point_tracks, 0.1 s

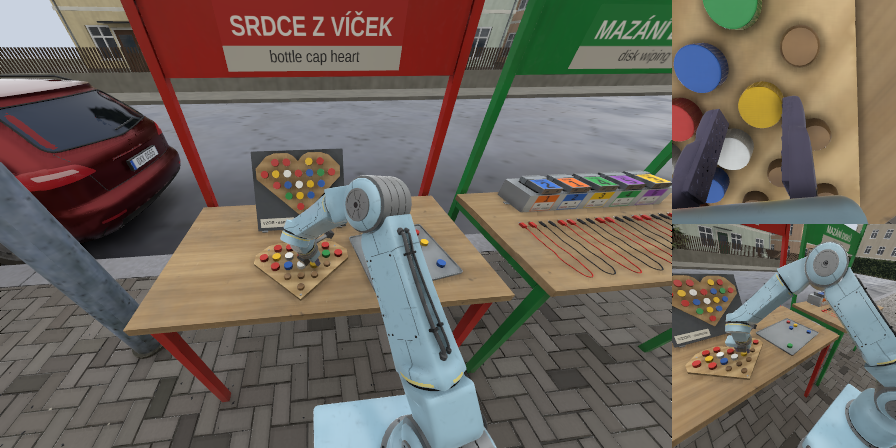R -71 140 819, 23 58 78, 77 38 -51, 41. Base. Camera 659, 0 -79 -62
0: (304.4, 244.7, 0.725)
1: (309.5, 257.4, 0.834)
2: (321.8, 265.2, 0.803)
base: (0.000, 0.000, 0.000)

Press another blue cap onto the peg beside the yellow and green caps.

0: (310.9, 239.1, 0.717)
1: (315.2, 252.6, 0.827)
2: (327.8, 260.4, 0.795)
